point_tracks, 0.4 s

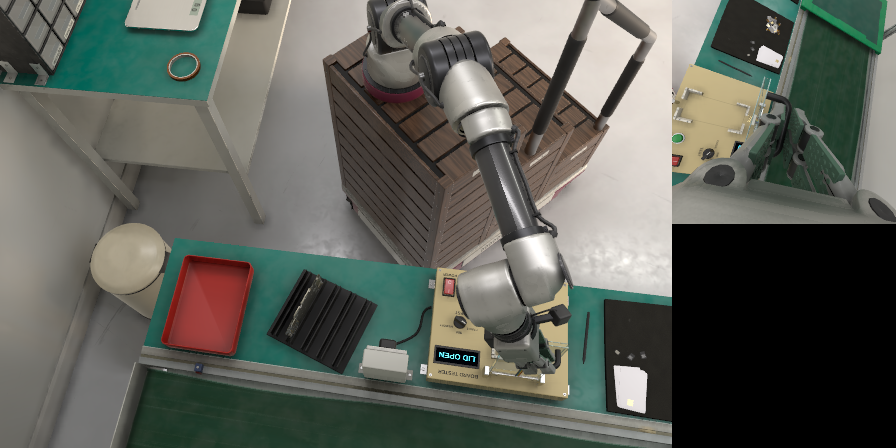R 344 235 991, 51 55 66, -18 82 -54, 10. Camera 1319, -8 -41 -91
0: (515.1, 330.3, 0.911)
1: (536.3, 352.1, 0.999)
2: (536.5, 368.6, 0.983)

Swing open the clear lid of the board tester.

0: (513.9, 344.6, 0.907)
1: (535.6, 366.0, 0.993)
2: (535.9, 381.6, 0.978)
